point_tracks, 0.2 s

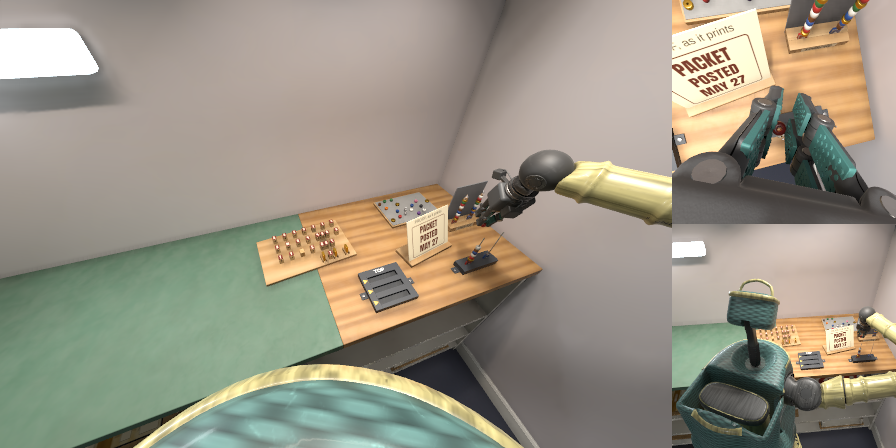R 459 -22 690, 6 40 92, 99 9 -10, 14. Base. Camera 668, 0 -73 -68
0: (509.7, 196.2, 0.580)
1: (478.2, 215.3, 0.692)
2: (489.9, 216.3, 0.689)
base: (0.000, 0.000, 0.000)

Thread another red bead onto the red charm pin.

0: (514.6, 203.7, 0.580)
1: (481.7, 221.9, 0.692)
2: (492.6, 222.4, 0.690)
